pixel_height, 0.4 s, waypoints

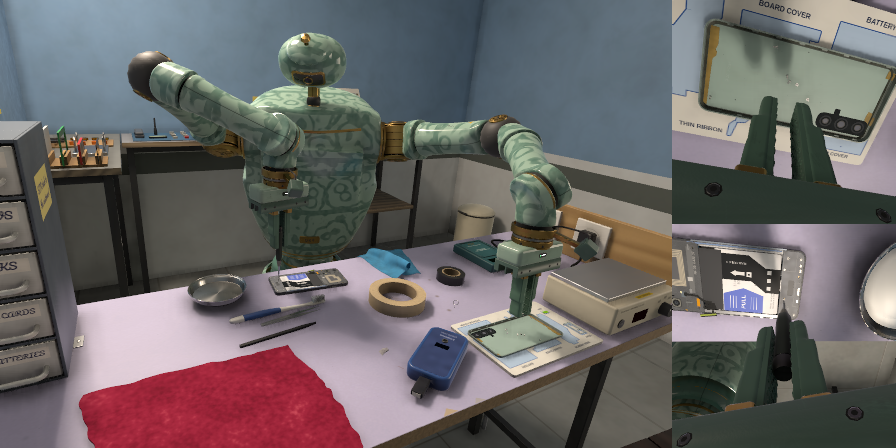R -101 321 769, -1 100 0, -76 -1 -64, 11. L 345 367 624, 2 100 -7, -88 -1 -47, 12. Base. Camera 419, 2 34 94, 100 -5 0

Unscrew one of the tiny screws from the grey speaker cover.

R278237106500500500489 L520306053 B500500500
